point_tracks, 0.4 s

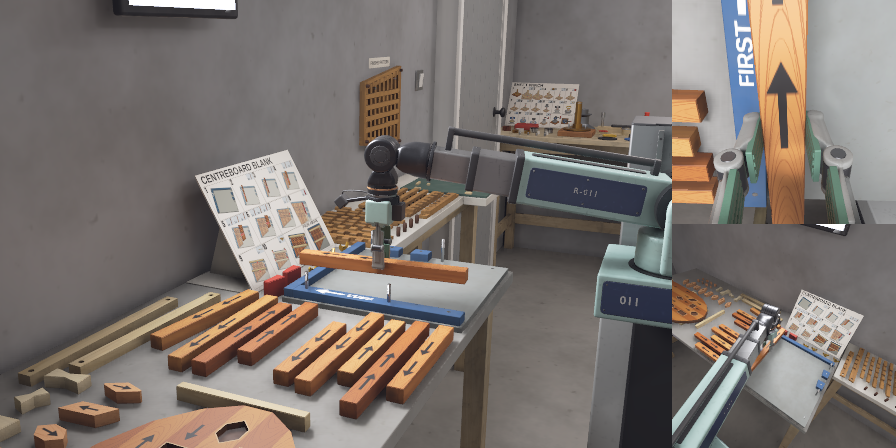R 97 75 1550, 0 97 25, 36 -24 90, 29. Base. Camera 1440, 0 -97 -26
0: (381.2, 203.6, 1.519)
1: (376.7, 261.5, 1.527)
2: (383.8, 255.0, 1.572)
base: (0.000, 0.000, 0.000)

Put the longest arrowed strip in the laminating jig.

0: (383.4, 233.5, 1.546)
1: (379.2, 289.4, 1.560)
2: (385.9, 283.8, 1.594)
